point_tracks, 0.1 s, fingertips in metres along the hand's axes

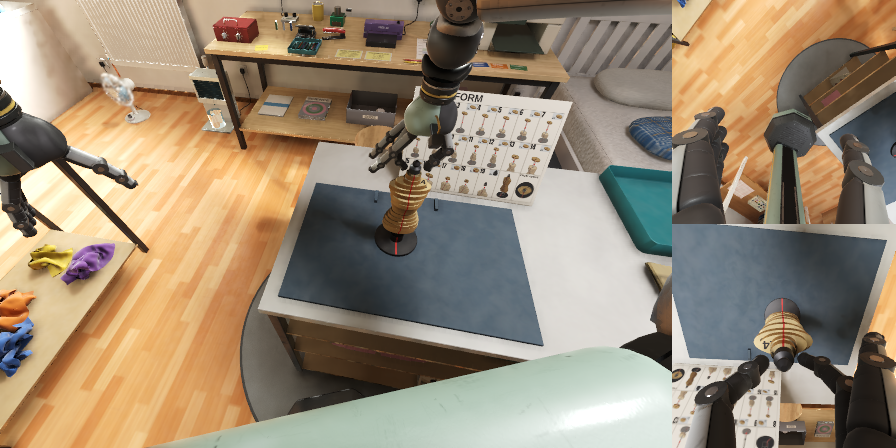R 168 -126 602, -2 61 79, -100 -5 2, 32, tips 0 -26 145, 23 91 139, 0 24 147, -23 90 139. L -425 -41 473, 0 61 79, 82 -45 35, 126, tips 0 76 145, 23 -74 147, 0 -74 147, -23 -74 147. Base. Camera 678, 0 -61 -79
0: (431.3, 110.0, 0.507)
1: (427.7, 163.4, 0.601)
2: (402.8, 162.3, 0.602)
3 thumb: (0.000, -0.026, 0.145)
4 index: (0.023, 0.091, 0.139)
5 middle: (0.000, 0.024, 0.147)
6 ring: (-0.023, 0.090, 0.139)
10: (13.5, 136.6, 0.378)
11: (125.5, 180.6, 0.499)
12: (24.8, 217.7, 0.448)
13 thumb: (0.000, 0.076, 0.145)
14 index: (0.023, -0.074, 0.147)
15 middle: (0.000, -0.074, 0.147)
16 ring: (-0.023, -0.074, 0.147)
base: (0.000, 0.000, 0.000)

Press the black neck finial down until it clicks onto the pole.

0: (433.3, 103.5, 0.497)
1: (430.2, 158.9, 0.591)
2: (403.1, 157.6, 0.592)
3 thumb: (0.000, -0.028, 0.145)
4 index: (0.023, 0.097, 0.135)
5 middle: (0.000, 0.025, 0.147)
6 ring: (-0.023, 0.101, 0.131)
10: (13.4, 136.6, 0.378)
11: (125.5, 180.6, 0.499)
12: (24.8, 217.8, 0.448)
